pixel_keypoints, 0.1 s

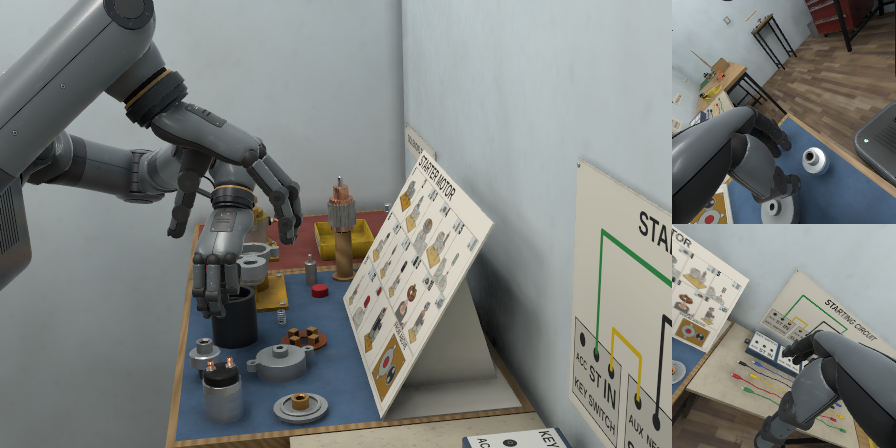R -106 1 913, 5 95 31, 100 -2 -7, 96, tips 17 -13 122, 29 106 123, 6 107 125, -18 107 121. L -173 114 1298, 5 95 30, 17 -30 94, 34, tips 17 -21 124, 26 -72 125, 6 -72 124, -13 -40 67. Base. Camera 1461, -5 -95 -31

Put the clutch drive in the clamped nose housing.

R387328500 L363522498379625498360650497t500500500i500500500m500500500r500500500 B500500500
